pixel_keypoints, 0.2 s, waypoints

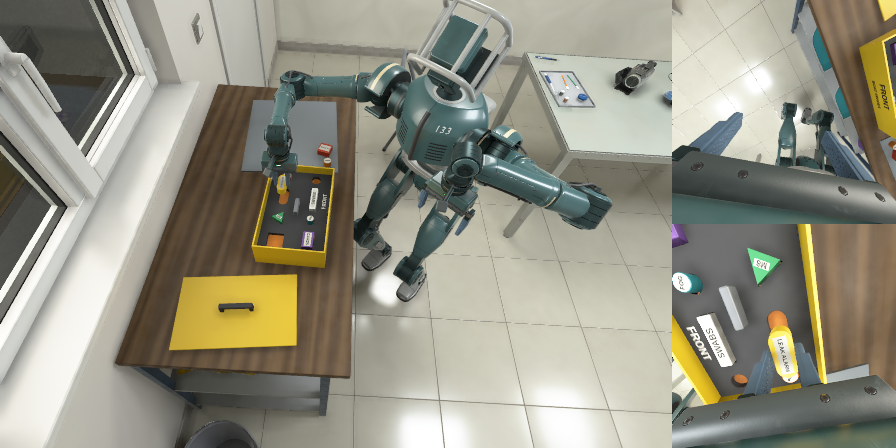R -184 -144 1287, -4 56 82, -100 -8 0, 29. L 273 -20 986, -4 57 82, -71 -60 38, 110. Base. Camera 1107, 4 -57 -82

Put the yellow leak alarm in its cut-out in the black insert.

R444409505452446504440444504 L616443500 B500500500
